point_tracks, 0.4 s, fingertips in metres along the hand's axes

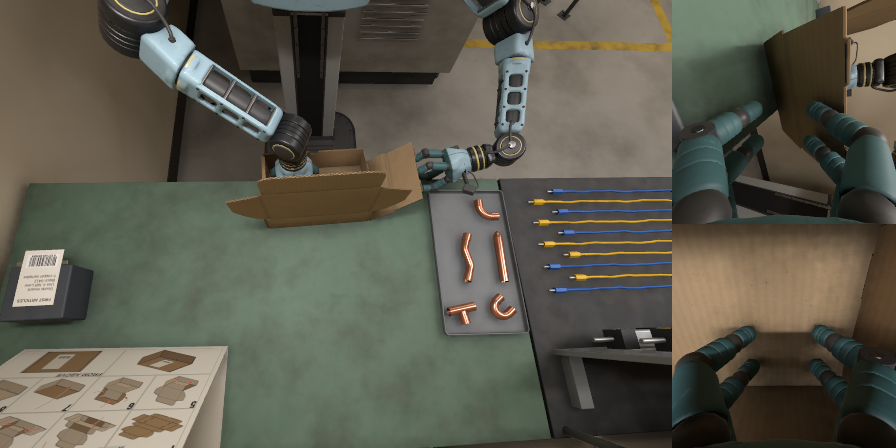R -101 -96 845, -6 31 95, -99 8 -9, 50, tips 18 -33 131, 19 33 131, -19 33 131, -19 -33 131. L 190 -119 825, -94 24 22, -31 -44 -84, 39, tips 19 28 131, 19 -27 131, -19 -28 131, -19 28 131. Base. Camera 795, 6 -31 -95
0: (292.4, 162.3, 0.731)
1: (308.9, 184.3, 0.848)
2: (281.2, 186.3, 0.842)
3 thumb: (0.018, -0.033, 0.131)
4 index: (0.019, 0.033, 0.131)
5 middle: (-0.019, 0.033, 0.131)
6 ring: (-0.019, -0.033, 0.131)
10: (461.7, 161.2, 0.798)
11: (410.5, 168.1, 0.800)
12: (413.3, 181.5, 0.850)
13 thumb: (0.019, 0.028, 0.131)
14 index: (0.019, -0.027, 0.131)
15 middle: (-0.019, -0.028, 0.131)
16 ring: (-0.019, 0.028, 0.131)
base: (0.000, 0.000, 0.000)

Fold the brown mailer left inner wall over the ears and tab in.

0: (292.3, 164.5, 0.740)
1: (305.9, 186.1, 0.856)
2: (284.3, 187.7, 0.851)
3 thumb: (0.018, -0.031, 0.131)
4 index: (0.019, 0.031, 0.131)
5 middle: (-0.019, 0.030, 0.131)
6 ring: (-0.019, -0.035, 0.132)
10: (428.0, 147.5, 0.730)
11: (373.3, 163.6, 0.756)
12: (384.2, 176.1, 0.802)
14 index: (0.019, -0.028, 0.131)
16 ring: (-0.019, 0.028, 0.132)
